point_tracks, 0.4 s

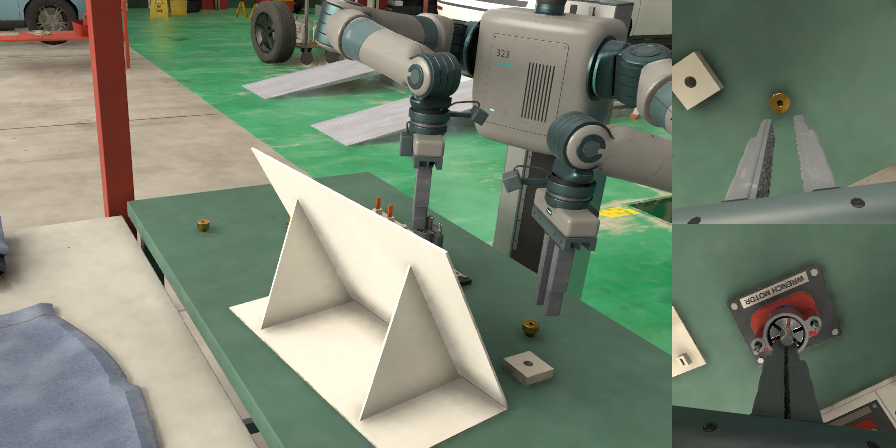R 147 -5 1222, -5 92 39, -6 39 -92, 2. L 327 121 1062, -5 92 39, -9 -39 92, 22. Camera 564, 5 -92 -39
0: (424.3, 155.4, 1.175)
1: (417.5, 217.8, 1.232)
2: (418.1, 222.4, 1.212)
10: (560.4, 230.3, 1.015)
11: (541.8, 294.7, 1.081)
12: (551.9, 308.3, 1.042)

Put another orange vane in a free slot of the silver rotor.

0: (424.5, 155.5, 1.175)
1: (417.4, 216.3, 1.238)
2: (418.5, 224.2, 1.205)
10: (560.5, 230.2, 1.015)
11: (541.9, 294.6, 1.081)
12: (552.0, 308.3, 1.042)
